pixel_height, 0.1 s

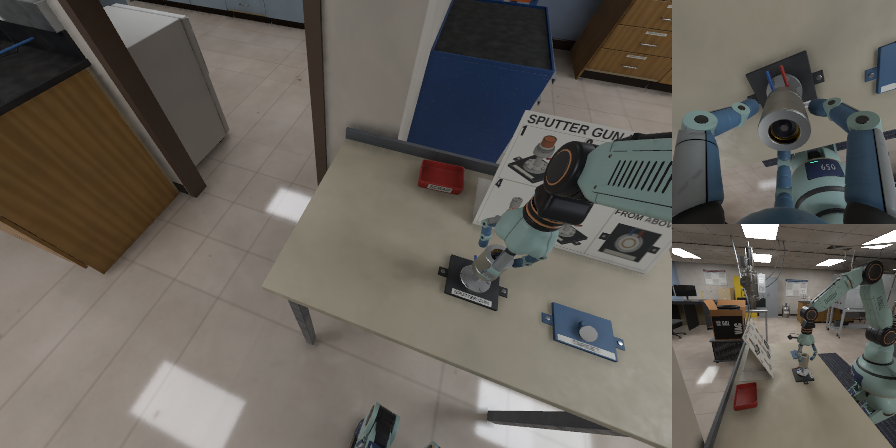R 335 513 259, 0 100 0, 32 0 -95, 64, tips 0 -40 146, 35 20 146, -35 20 147. Base. Camera 638, 0 83 56, 100 0 0

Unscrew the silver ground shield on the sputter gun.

R495258125500502500501t500499500i500500500m500500500 B500500500
